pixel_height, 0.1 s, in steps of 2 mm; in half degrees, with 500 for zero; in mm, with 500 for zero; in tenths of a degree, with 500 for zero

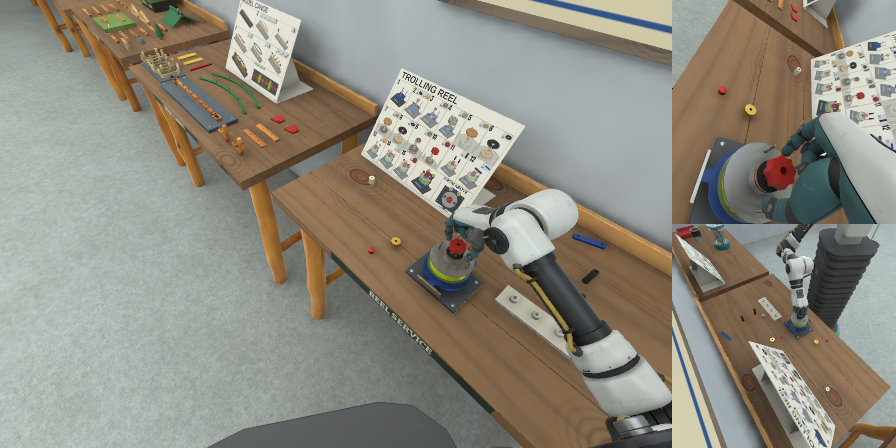R 269 568 426, 1 100 -1, -39 1 92, 32, tips 14 15 124, 15 80 126, 7 44 67, -10 42 58, -22 40 52. Base. Camera 1555, 0 76 65, 100 0 0

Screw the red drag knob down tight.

R457245494500450502503t500497500i500501500m500500505r500499504l501499504 B500500500
